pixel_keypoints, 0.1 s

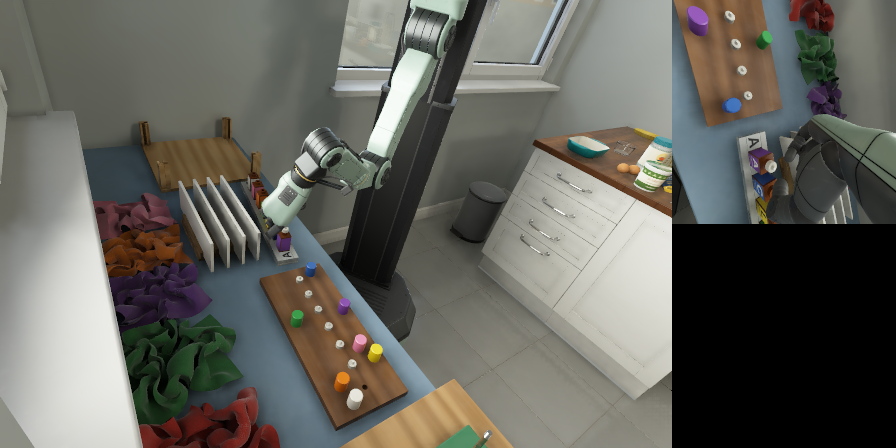R -141 -6 996, -23 27 93, -62 70 -35, 17, tips 23 30 129, 23 80 130, 8 52 82, -14 50 73. Base. Camera 709, 17 -79 -58

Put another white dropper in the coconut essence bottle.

R465481465458496467449515459t500500500i500502500m500500505r501499506 B500500500
